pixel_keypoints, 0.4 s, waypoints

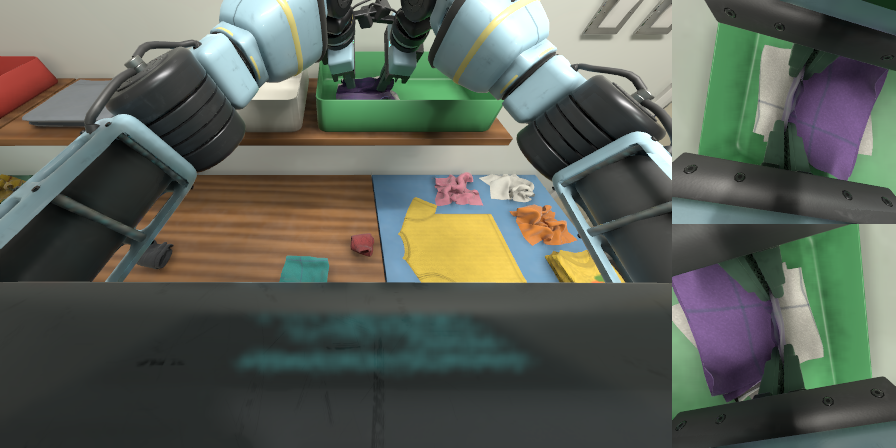R 113 -345 552, -16 11 98, 0 -99 11, 3. L 35 -349 546, 24 10 96, 1 99 -11, 3. Base. Head 0 54. Camera 1433, 0 -58 -81

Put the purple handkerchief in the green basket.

R567226503545299503545282503 L502222503513291504513282502 B500500500
